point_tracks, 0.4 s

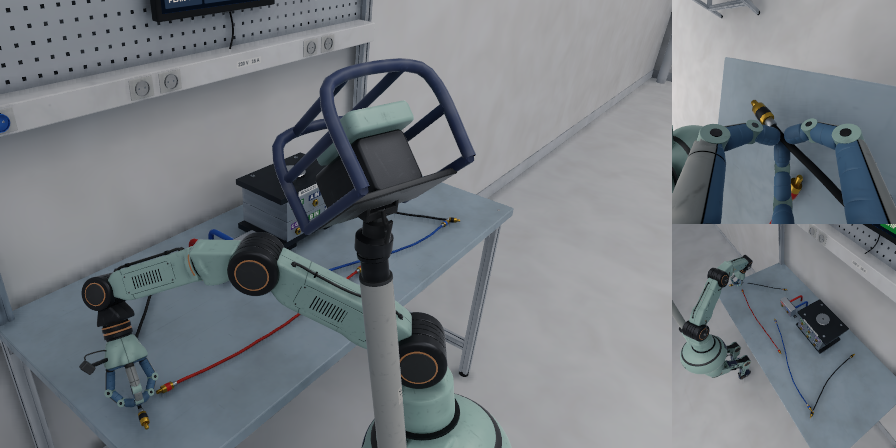R -421 385 1228, 28 96 0, -44 13 89, 7, tips 0 -13 132, 10 3 133, -9 3 133. Base. Camera 1009, 4 -86 -51
0: (122.2, 349.2, 1.228)
1: (138.6, 404.2, 1.216)
2: (136.9, 402.3, 1.240)
3: (0.000, -0.013, 0.132)
4: (0.010, 0.003, 0.133)
5: (-0.009, 0.003, 0.133)
base: (0.000, 0.000, 0.000)

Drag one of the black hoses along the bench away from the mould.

0: (114.6, 355.6, 1.252)
1: (129.7, 409.7, 1.242)
2: (128.6, 408.2, 1.260)
3: (0.000, -0.012, 0.131)
4: (0.004, 0.002, 0.129)
5: (-0.003, 0.002, 0.129)
